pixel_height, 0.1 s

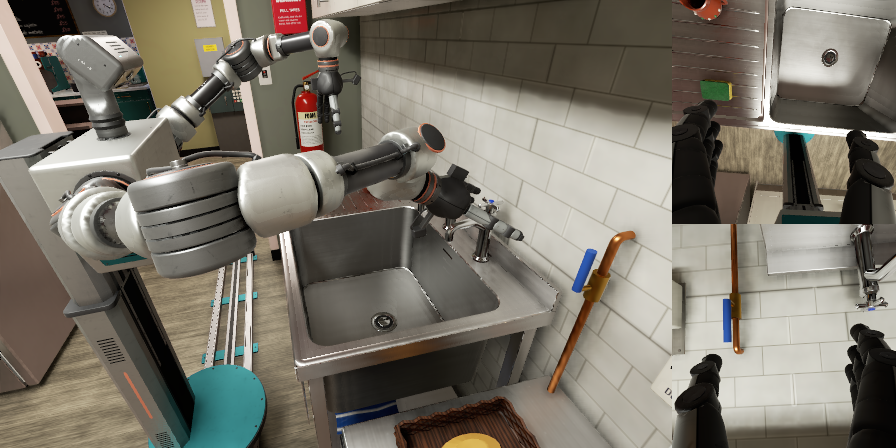R 278 330 571, 85 49 18, -21 1 98, 126, tips 0 -75 145, 23 74 147, 0 74 147, -23 74 147. L -27 250 1040, 0 100 0, 24 0 -97, 126, tips 0 76 145, 23 -74 147, 0 -74 147, -23 -74 147. Base. Camera 886, -3 51 86, 100 6 0

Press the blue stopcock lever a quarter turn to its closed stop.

R503221534504500483500 L331122636 B500500500
